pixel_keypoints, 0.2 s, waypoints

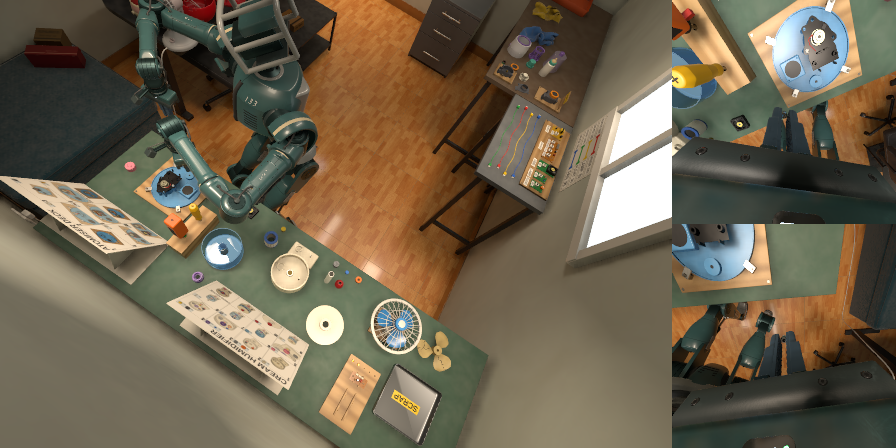R -641 -423 1244, -17 38 91, -90 -43 1, 8. L -520 -202 1145, -17 39 91, -30 -90 33, 8. Base. Camera 1273, 18 -38 -91

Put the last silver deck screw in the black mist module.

R322298500335335500330332500 L333389515342416512343422515 B500500500
